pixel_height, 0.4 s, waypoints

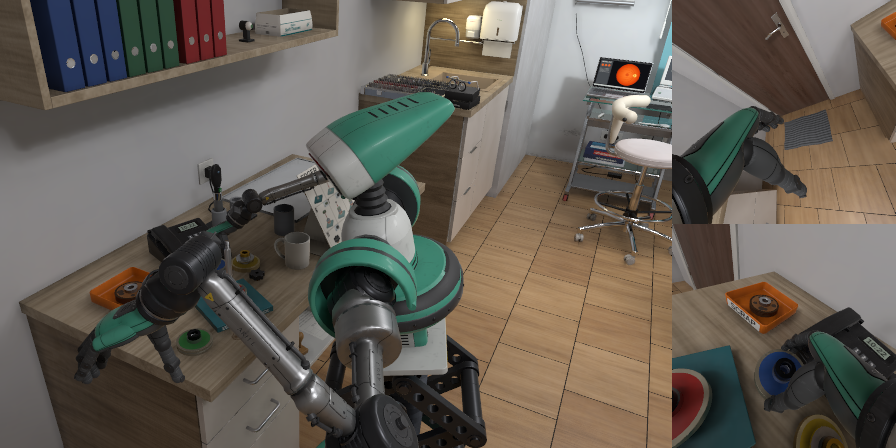R -341 854 1379, -5 94 -35, -99 -1 13, 82, tips 15 0 125, 24 96 126, 6 97 125, -10 41 57, -21 41 52. L -264 541 588, 0 100 0, 99 0 -15, 96, tips 15 12 123, 21 -106 124, 4 -106 125, -13 -107 122, -28 -104 102. Base. Camera 914, 1 46 89, 100 -3 0

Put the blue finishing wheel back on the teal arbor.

R212238157500484500485t501533499i499484501m500483499r499501499l500500500 L137369373 B500500500
